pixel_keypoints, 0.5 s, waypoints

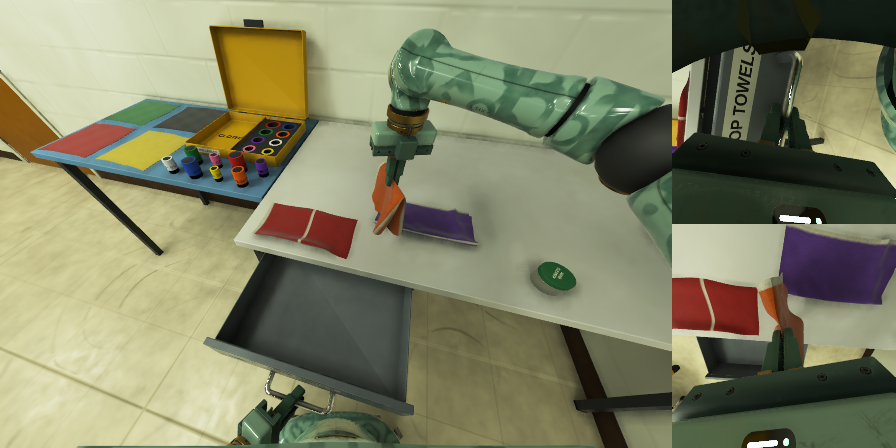R 124 -98 495, 0 66 75, 100 -4 3, 4. L -82 368 478, 54 -17 82, -14 95 28, 12. Base. Head 0 49. Camera 1300, 0 -66 -75

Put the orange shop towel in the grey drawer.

R567352500550433500559432500 L409854474458773477460763484 B500500500 E500500
